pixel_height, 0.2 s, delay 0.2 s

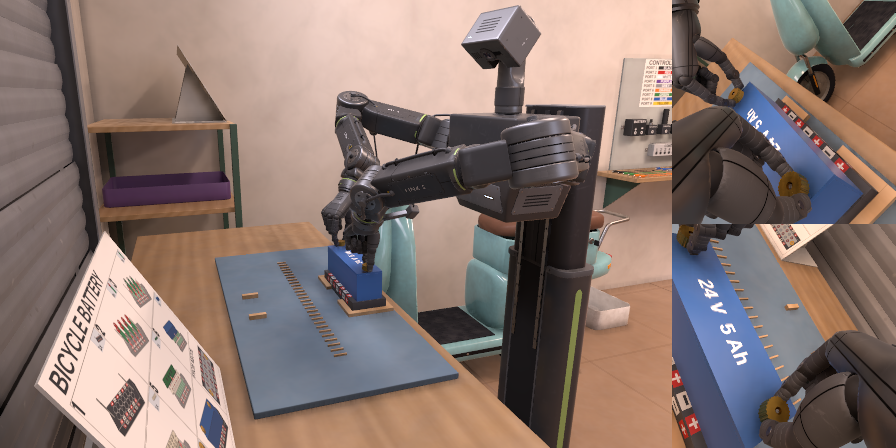R 9 346 1143, 1 100 1, -68 2 -74, 7, tips 12 26 104, 13 54 106, 5 37 53, -8 35 48, -18 34 44. L 63 347 970, 0 100 -2, 16 -2 -99, 7, tips 14 -26 104, 13 -55 105, 6 -37 53, -8 -33 49, -18 -34 44. Base. Camera 461, 0 26 97, 100 1 0

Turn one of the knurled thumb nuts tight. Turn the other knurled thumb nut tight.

R339239115499574502499t500499500i500500500m500501500r500500500l500500500 L367263115503574499499t500500500i500499500m500500500r500500500l500500500 B500500500
